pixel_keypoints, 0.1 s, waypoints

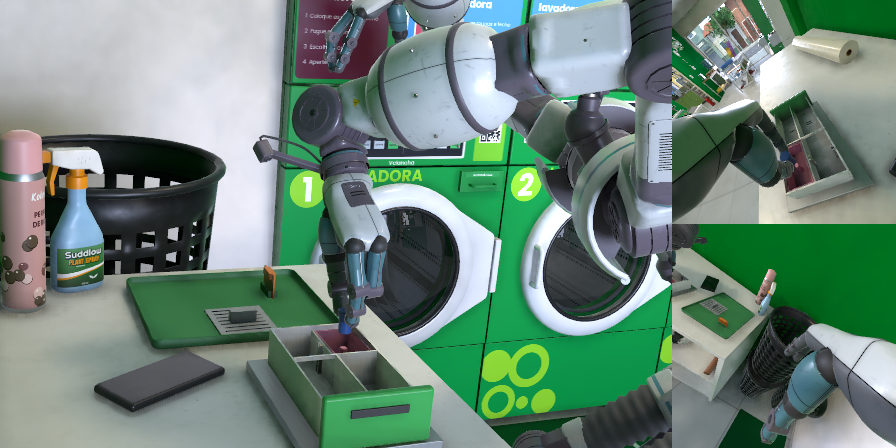R 68 -303 1794, -7 96 29, -92 5 -40, 119, tips 21 -14 152, 30 130 154, 6 130 155. L 15 106 1210, -5 97 25, -44 -25 86, 5, tips 21 -41 153, 24 -76 154, 9 -56 79. Camera 550, 7 -96 -28

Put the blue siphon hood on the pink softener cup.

R539163501567261500500259501t500500500i500500500 L515497503506628501513637504t502488496i501511496m500500500
